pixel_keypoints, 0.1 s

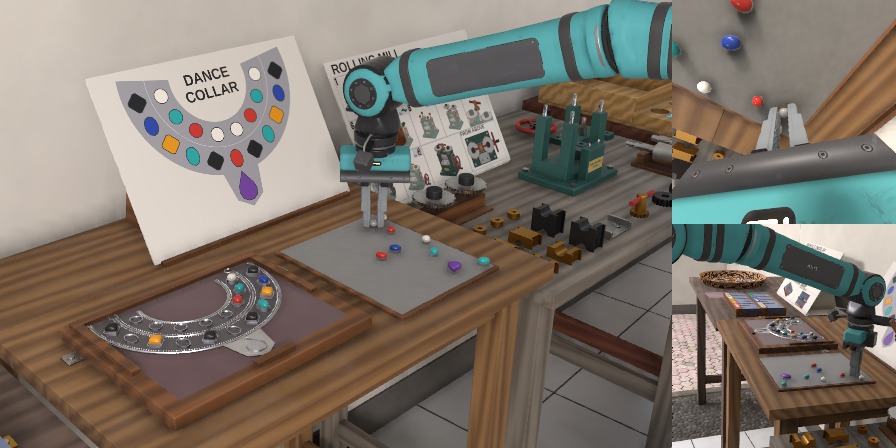R 62 -9 1439, -1 90 43, -100 -2 2, 12. Camera 1450, 1 -90 -43

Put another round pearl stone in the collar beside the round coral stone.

R538380497542483497531482497
